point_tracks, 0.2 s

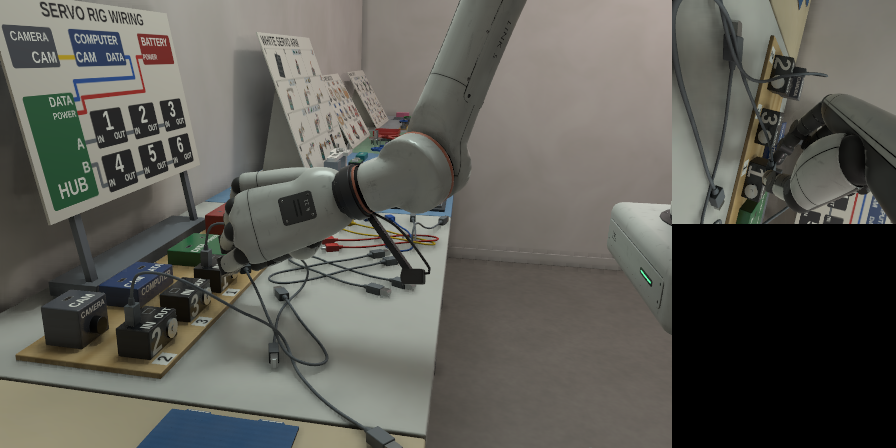R -124 46 805, -44 27 86, -87 13 -48, 0, tips 31 51 175, 31 84 178, 8 53 98, -14 52 85, -30 52 80. Base. Camera 344, 1 -96 -28
0: (275.2, 233.7, 0.702)
1: (251.6, 255.1, 0.810)
2: (237.9, 257.4, 0.800)
3: (0.031, 0.051, 0.175)
4: (0.031, 0.084, 0.178)
5: (0.008, 0.053, 0.098)
6: (-0.014, 0.052, 0.085)
7: (-0.030, 0.052, 0.080)
base: (0.000, 0.000, 0.000)

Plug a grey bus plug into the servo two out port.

0: (254.0, 235.8, 0.679)
1: (231.7, 257.6, 0.786)
2: (217.2, 260.2, 0.776)
3: (0.031, 0.057, 0.174)
4: (0.030, 0.079, 0.176)
6: (-0.014, 0.051, 0.086)
7: (-0.029, 0.052, 0.079)
